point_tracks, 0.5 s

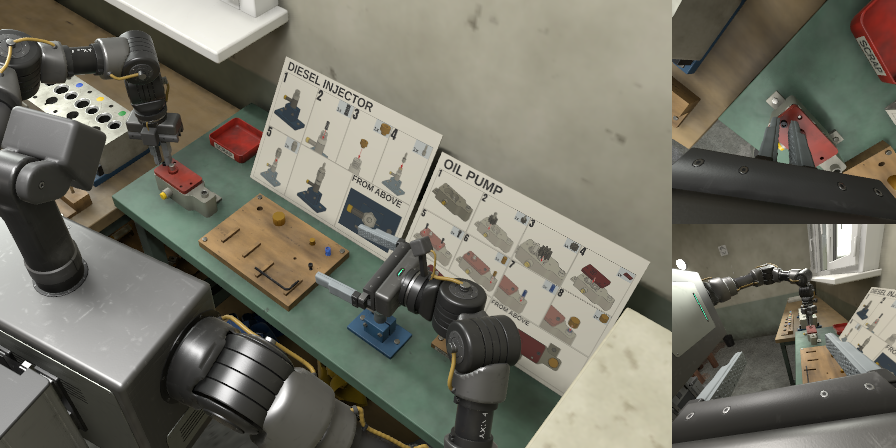R 14 51 1165, -81 -37 44, 57 -63 53, 110. L -396 -150 1643, 1 67 74, 99 9 -9, 14. Camera 1191, -1 -67 -74
0: (407.3, 284.7, 1.112)
1: (320.5, 281.1, 1.131)
2: (365.9, 229.2, 1.200)
10: (151.7, 116.7, 1.554)
11: (169.2, 158.3, 1.641)
12: (155.0, 157.1, 1.644)

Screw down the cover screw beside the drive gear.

0: (407.3, 284.6, 1.112)
1: (320.5, 281.0, 1.131)
2: (365.9, 229.1, 1.200)
10: (151.8, 116.5, 1.553)
11: (167.2, 153.4, 1.652)
12: (157.1, 161.7, 1.633)
